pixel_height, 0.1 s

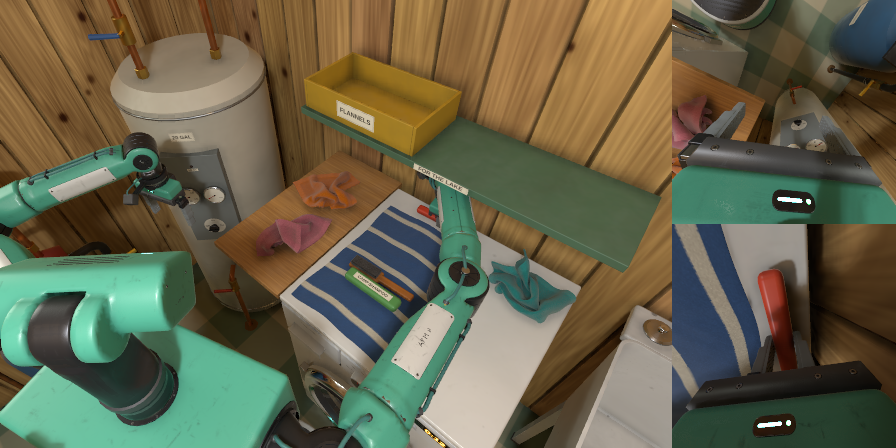R 302 882 786, 11 99 11, 63 -16 76, 28. L -462 746 704, 0 100 0, -91 0 41, 110. Base. Camera 899, -2 75 66, 100 3 0

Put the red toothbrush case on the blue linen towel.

R442219017501500501497 L172213153 B500500500
